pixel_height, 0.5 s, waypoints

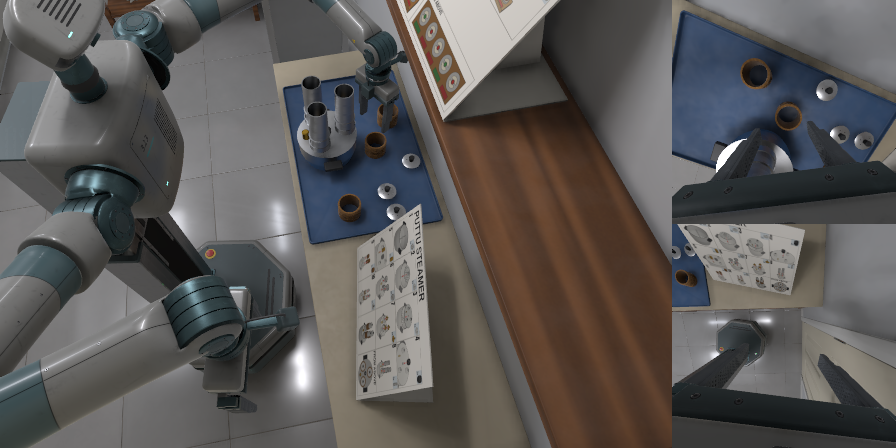R -162 735 141, 0 100 0, 1 0 -100, 128. L 79 1058 916, -1 100 0, 66 1 -75, 84. Base. Camera 1209, -3 88 47, 100 4 0

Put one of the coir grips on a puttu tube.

R250360474 L374143041500500499500 B500500500
